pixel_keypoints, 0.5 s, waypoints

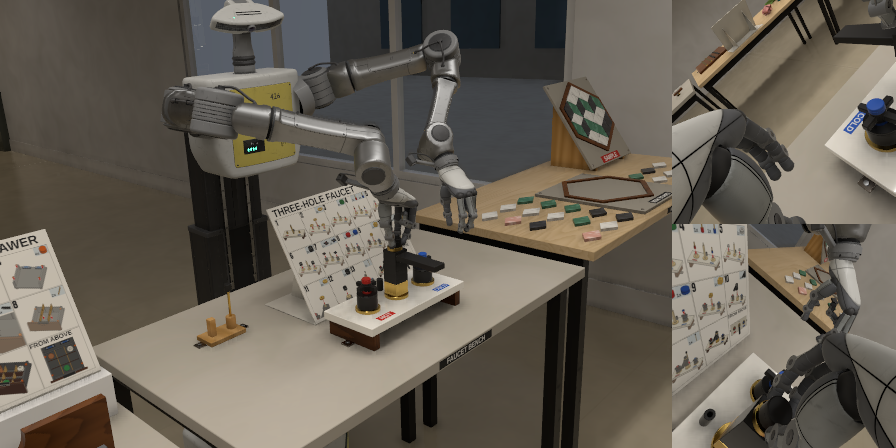R 140 38 1573, 5 95 30, 61 -27 75, 17, tips 16 33 134, 30 69 135, 6 63 134, -11 46 60. L 311 0 1758, 5 95 30, -46 -25 85, 46, tips 14 -20 134, 26 -82 136, 7 -82 135, -11 -44 71. Base. Camera 717, -6 -95 -30

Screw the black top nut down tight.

R557447502555523506560519497t504538482i492478492m500487493r500499500 L618432500610493502627503498t500500500i500500500m500500500r500500500 B500500500
